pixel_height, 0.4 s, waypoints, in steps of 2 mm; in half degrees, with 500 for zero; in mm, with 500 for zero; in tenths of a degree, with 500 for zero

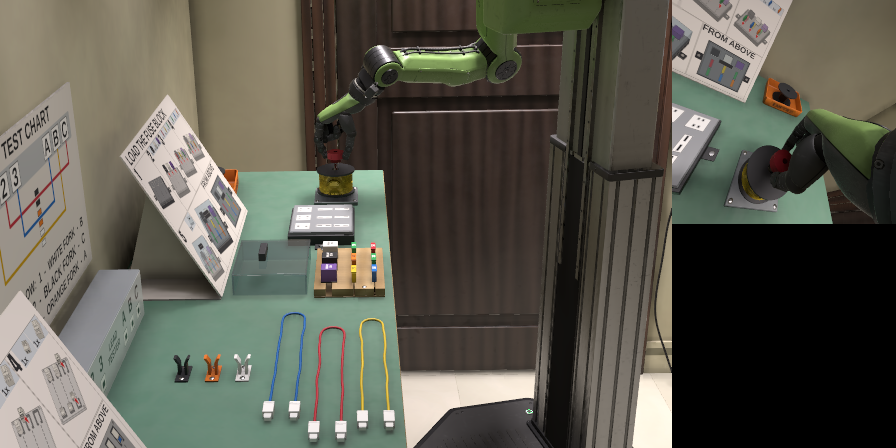R -15 620 1975, 0 100 0, -95 0 30, 19, tips 15 24 124, 15 69 125, 6 45 63, -10 43 56. Base. Camera 1527, -1 37 93, 100 2 0

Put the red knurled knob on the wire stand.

R334156449500498500485t501511498i502489497m500500500r500500500 B500500500
